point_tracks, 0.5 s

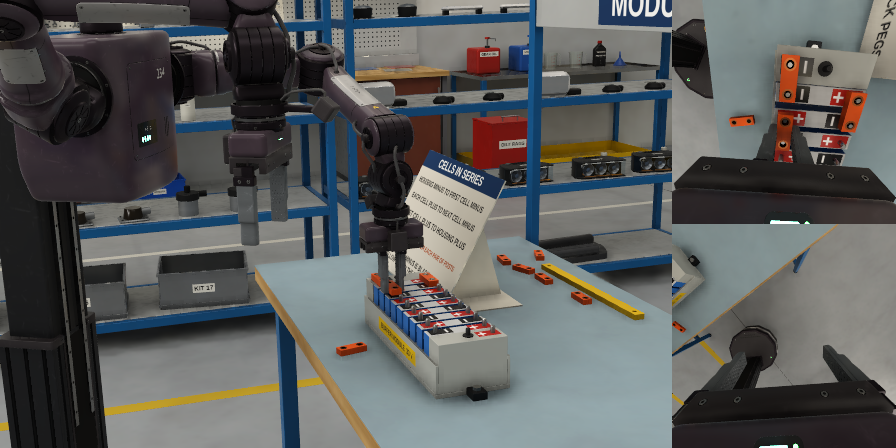R -89 -1 1144, 3 97 24, -23 24 -94, 110. L 106 115 1710, 3 97 24, 96 -10 25, 19. Base. Camera 638, -3 -97 -24
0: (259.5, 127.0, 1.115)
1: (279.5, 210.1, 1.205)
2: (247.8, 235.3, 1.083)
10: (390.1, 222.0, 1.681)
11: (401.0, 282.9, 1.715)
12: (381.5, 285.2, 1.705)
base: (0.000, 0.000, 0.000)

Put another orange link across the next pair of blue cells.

0: (259.5, 127.0, 1.115)
1: (279.3, 210.1, 1.205)
2: (247.6, 235.3, 1.083)
10: (389.8, 225.2, 1.683)
11: (403.7, 285.5, 1.718)
12: (378.2, 288.6, 1.705)
